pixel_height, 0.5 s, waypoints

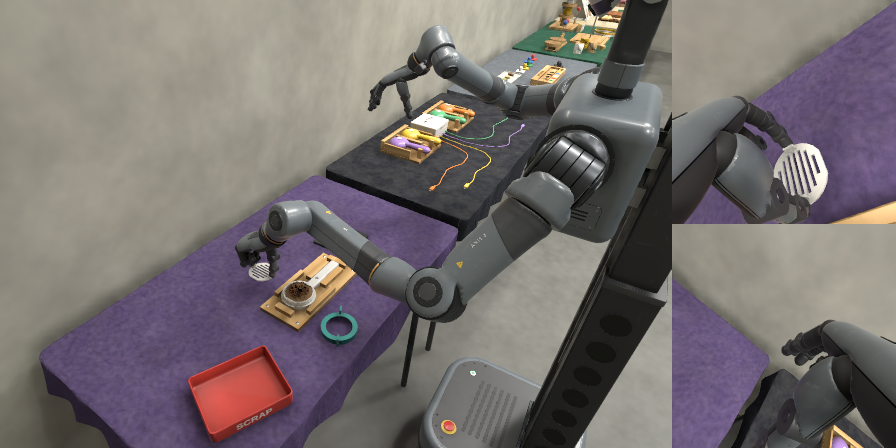R 168 490 1250, 0 100 0, -85 0 53, 96, tips 17 -13 122, 29 106 124, 6 107 125, -18 107 121. L -175 750 855, 0 100 0, 89 0 -45, 36, tips 16 -9 124, 26 -78 125, 6 -45 64, -14 -43 57. Camera 825, 1 58 81, 100 -2 0

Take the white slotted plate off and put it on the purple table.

R390109335 L253279021500500501484t501490499i499511498m500500500r500500500
